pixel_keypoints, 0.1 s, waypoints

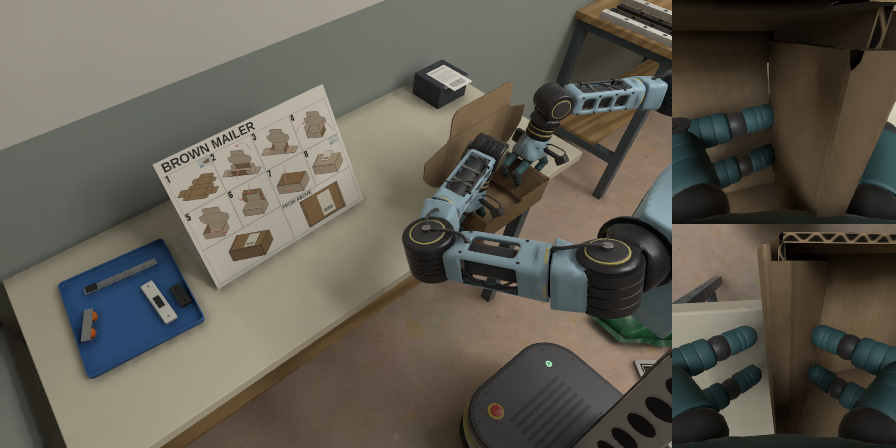R 455 -110 1267, -14 74 66, -78 34 -53, 37, tips 18 -26 111, 19 27 111, -19 27 111, -19 -27 111. L 284 13 1206, -17 75 64, -77 30 -56, 3, tips 19 7 107, 19 -13 106, -19 -12 106, -19 7 107. Base. Camera 1720, -2 -66 -75

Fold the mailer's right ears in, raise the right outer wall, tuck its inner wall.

R693380502684430505670442509t500500500m500500500r500499500 L633449503614510504618507501t500488489i500517488m500516487r500481478 B500500500
